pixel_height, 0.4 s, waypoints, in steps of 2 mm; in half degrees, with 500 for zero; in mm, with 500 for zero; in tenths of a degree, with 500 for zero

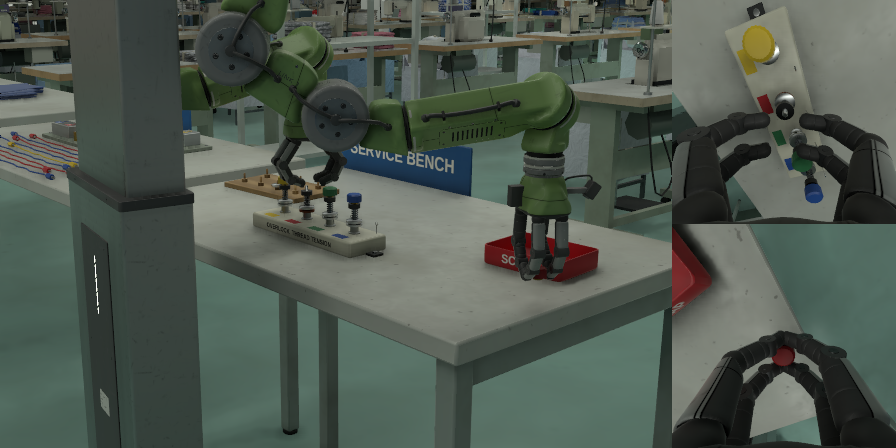R 304 438 1388, 0 100 0, 23 0 -97, 0, tips 19 -3 146, 18 4 146, -18 2 146, -18 -4 146. L -53 393 1790, 0 100 0, 94 0 34, 28, tips 18 22 130, 18 -22 131, -18 -21 130, -18 22 130. Base. Camera 1313, 0 25 97, 100 0 0

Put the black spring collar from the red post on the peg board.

R537270437t499506497i500491496m500492496r500509496 L309199446500500500486t500494500i500507500m500510500r500490500 B500500500
